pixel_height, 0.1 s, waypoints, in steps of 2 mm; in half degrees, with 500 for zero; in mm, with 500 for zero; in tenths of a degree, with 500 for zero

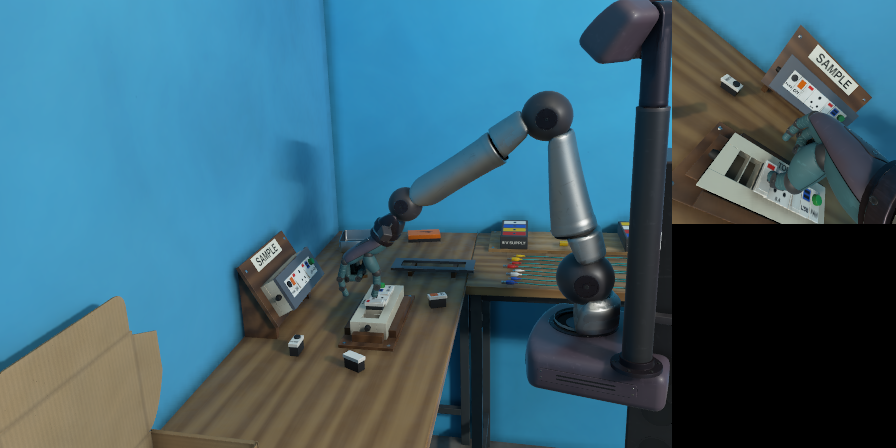R 17 577 1424, 0 100 -1, -96 0 27, 35, tips 16 12 124, 15 81 125, 6 44 73, -10 40 64, -22 40 56. Base. Camera 1465, -2 28 96, 100 7 0

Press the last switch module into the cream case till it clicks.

R358298435500500500501t500499500i500500500m500500501r500500502l500500502 B500500500
